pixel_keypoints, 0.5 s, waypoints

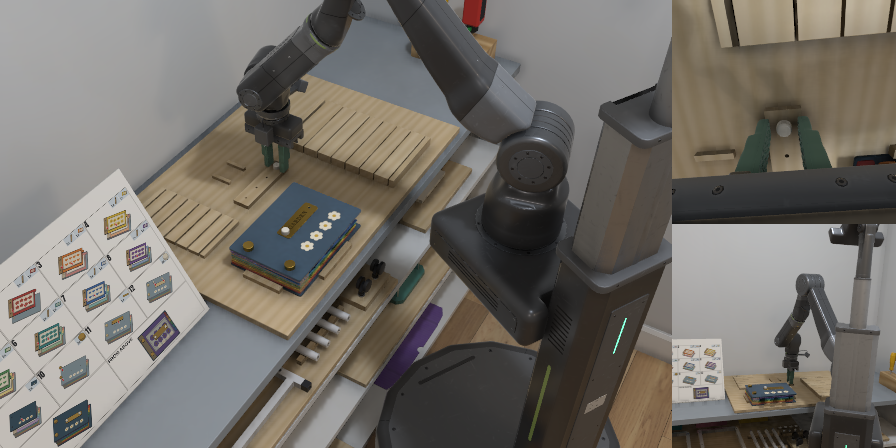R -122 -126 1750, 1 72 69, 85 36 -38, 26. Base. Camera 1961, -1 -72 -69

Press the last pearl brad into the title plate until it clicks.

R437337500434404498445411502 B500500500
